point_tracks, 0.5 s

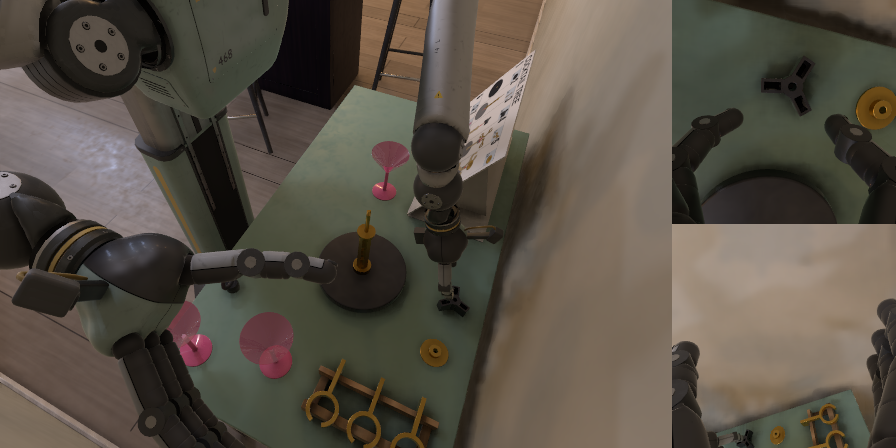R -49 99 276, 89 44 -10, -45 87 -18, 126, tips 0 -75 145, 23 74 147, 0 74 147, -23 74 147. L 229 104 762, 28 70 66, -30 71 -63, 61, tips 0 40 145, 23 -102 129, 0 -39 147, -23 -98 133. Base. Camera 761, 1 -60 -80
0: (128.2, 284.6, 0.288)
1: (313.6, 269.3, 0.289)
2: (216.4, 459.4, 0.263)
3: (0.000, -0.075, 0.145)
4: (0.023, 0.074, 0.147)
5: (0.000, 0.074, 0.147)
6: (-0.023, 0.074, 0.147)
10: (443.7, 233.9, 0.683)
11: (447.2, 291.6, 0.736)
12: (451.5, 259.1, 0.787)
13: (0.000, 0.040, 0.145)
14: (0.023, -0.102, 0.129)
15: (0.000, -0.039, 0.147)
16: (-0.023, -0.098, 0.133)
base: (0.000, 0.000, 0.000)

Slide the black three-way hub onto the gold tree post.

0: (127.6, 284.1, 0.288)
1: (312.9, 268.6, 0.290)
2: (215.8, 458.7, 0.263)
10: (440.8, 245.9, 0.694)
11: (448.0, 298.7, 0.753)
12: (452.1, 264.3, 0.800)
13: (0.000, 0.041, 0.145)
14: (0.023, -0.103, 0.129)
16: (-0.023, -0.102, 0.129)
